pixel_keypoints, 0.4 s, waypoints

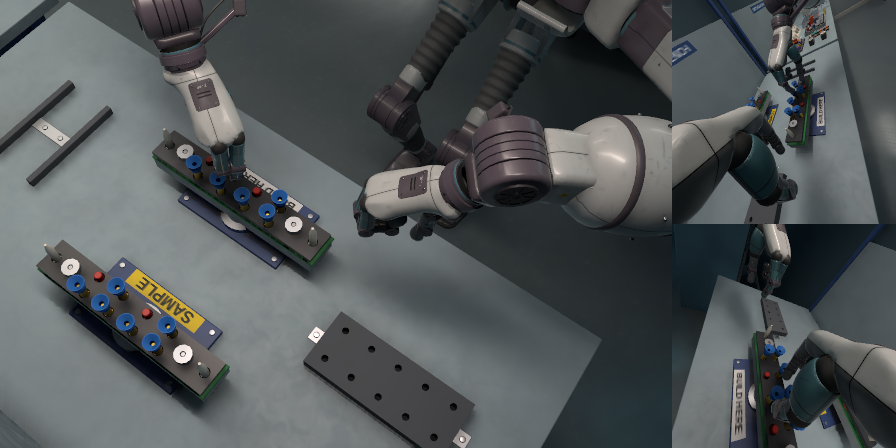R -170 -107 1070, -2 45 89, 36 84 -41, 23, tips 21 29 153, 22 89 154, 9 55 93. L 82 7 981, -1 47 88, 100 7 -2, 31, tips 21 -23 153, 22 -93 155, 9 -55 93. Base. Camera 1058, 2 -45 -89

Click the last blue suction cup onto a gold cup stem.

R382336510389388508396417510t501501500i500497500m500500499 L564443500574509500536504500t500500500i500500500m500500500 B500500500
